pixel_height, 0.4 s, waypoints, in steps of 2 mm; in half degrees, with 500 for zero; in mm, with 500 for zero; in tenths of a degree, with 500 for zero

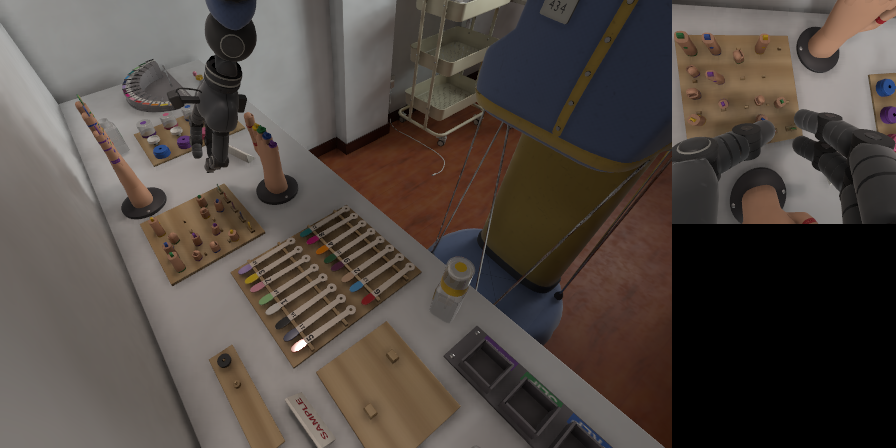R -288 437 581, -44 90 3, -42 -23 88, 18, tips 0 -21 176, 15 20 178, -15 20 178. Base. Camera 1365, -4 75 66, 100 5 0

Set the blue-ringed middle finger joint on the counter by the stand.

R211190425493471512501t500500501i500500500m500500500 B500500500
